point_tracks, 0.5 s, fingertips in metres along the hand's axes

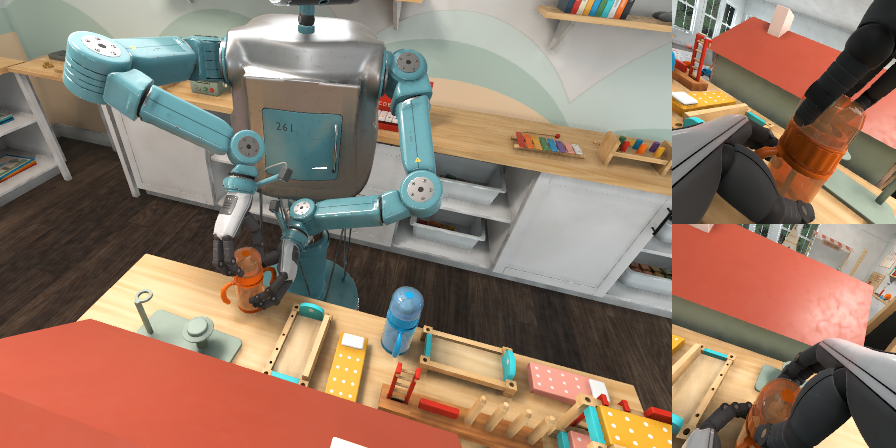R -177 75 721, 21 86 47, -50 51 -70, 50, tips 16 13 124, 22 77 125, 4 79 124. L -184 142 778, -81 57 -13, -50 -57 65, 52, tips 16 -11 124, 21 -78 125, 5 -79 125. Base. Camera 1440, 7 -78 -63
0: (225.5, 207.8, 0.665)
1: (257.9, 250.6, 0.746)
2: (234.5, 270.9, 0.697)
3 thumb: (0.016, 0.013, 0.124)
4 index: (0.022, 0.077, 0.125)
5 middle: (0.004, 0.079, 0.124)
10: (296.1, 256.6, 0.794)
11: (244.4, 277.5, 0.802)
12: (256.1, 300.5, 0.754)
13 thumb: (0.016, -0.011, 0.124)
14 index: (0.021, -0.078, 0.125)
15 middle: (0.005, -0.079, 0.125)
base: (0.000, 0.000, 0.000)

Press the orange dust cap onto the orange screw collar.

0: (225.0, 203.5, 0.658)
1: (255.4, 248.5, 0.736)
2: (236.8, 264.6, 0.698)
3 thumb: (0.016, 0.044, 0.117)
4 index: (0.020, 0.059, 0.121)
5 middle: (0.005, 0.069, 0.123)
10: (296.1, 256.7, 0.794)
11: (245.4, 279.8, 0.797)
12: (254.7, 298.2, 0.759)
13 thumb: (0.018, -0.042, 0.118)
14 index: (0.020, -0.059, 0.122)
15 middle: (0.005, -0.068, 0.123)
